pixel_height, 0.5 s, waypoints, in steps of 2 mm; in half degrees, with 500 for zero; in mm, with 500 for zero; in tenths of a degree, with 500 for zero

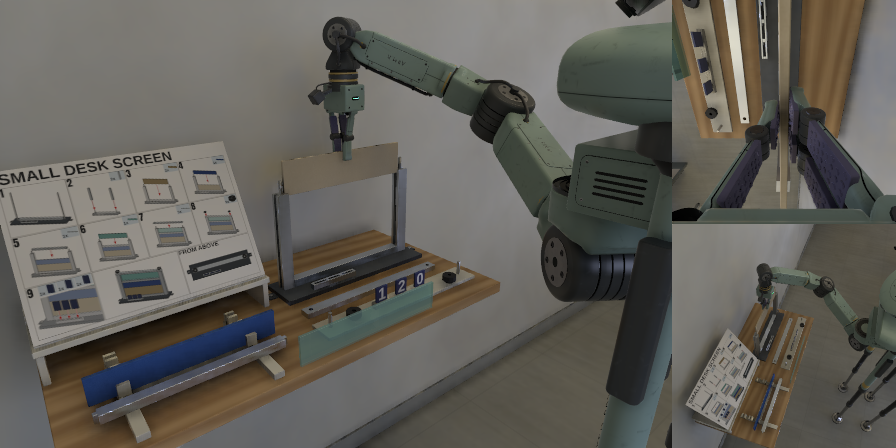R 13 214 1058, -1 100 0, -59 0 81, 7. Base. Camera 1310, -1 34 94, 100 3 0

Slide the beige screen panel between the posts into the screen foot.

R345212476500500500493 B500500500
